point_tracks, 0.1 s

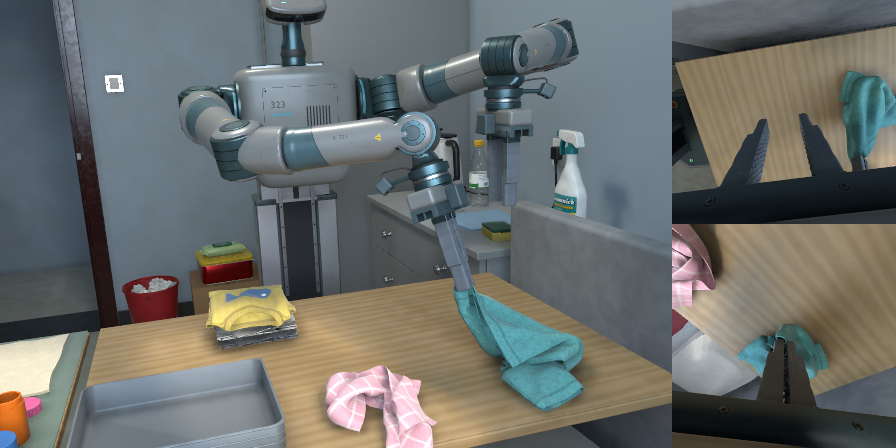R 213 97 1035, 30 95 -2, 55 -16 82, 3. L 315 -50 1182, 5 97 22, 26 20 -94, 41. Base. Camera 478, -5 -97 -23
0: (441.2, 212.4, 1.037)
1: (460.6, 282.9, 1.026)
2: (465.8, 279.7, 1.044)
10: (502.0, 132.7, 1.155)
11: (509.8, 199.0, 1.153)
12: (493.4, 193.9, 1.210)
base: (0.000, 0.000, 0.000)

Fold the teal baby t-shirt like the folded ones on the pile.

0: (433.2, 180.5, 1.037)
1: (451.0, 251.2, 1.026)
2: (455.6, 248.4, 1.049)
10: (503.0, 131.2, 1.183)
11: (510.5, 195.9, 1.182)
12: (494.5, 190.9, 1.239)
